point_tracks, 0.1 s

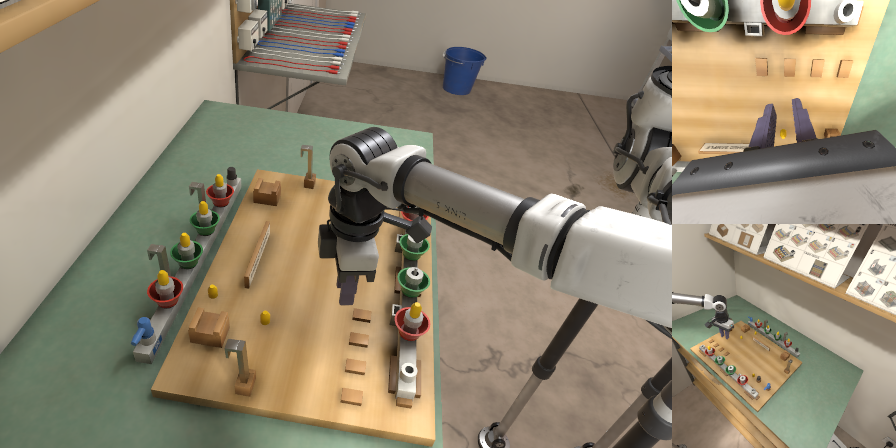R 14 95 710, -9 76 64, 11 65 -75, 23. Base. Camera 652, 9 -76 -64
0: (353.6, 226.0, 0.633)
1: (342.7, 277.3, 0.726)
2: (346.3, 299.1, 0.694)
base: (0.000, 0.000, 0.000)

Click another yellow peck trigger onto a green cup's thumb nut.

0: (313.0, 229.1, 0.645)
1: (306.8, 277.3, 0.741)
2: (309.2, 302.8, 0.703)
